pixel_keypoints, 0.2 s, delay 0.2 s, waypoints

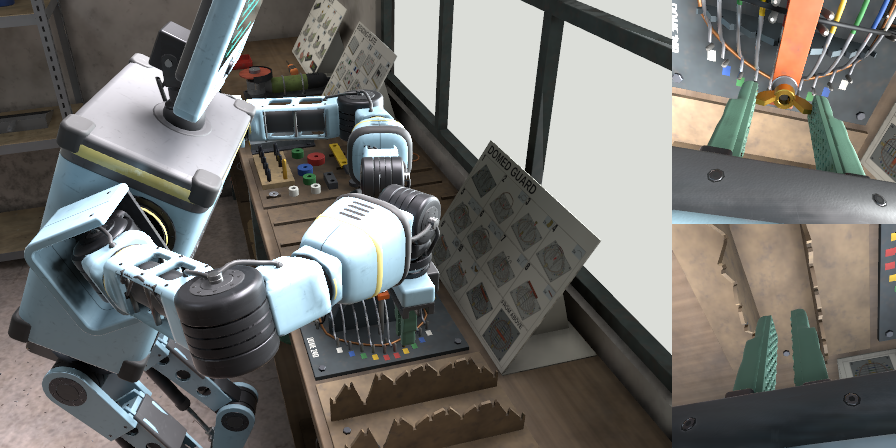R 106 164 1014, 4 85 52, -23 -50 84, 13. L 84 97 1235, 3 85 53, 97 -15 19, 40. Base. Camera 868, -4 -85 -52

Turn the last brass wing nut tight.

R570563501 L544495501562572502525582500 B500500500
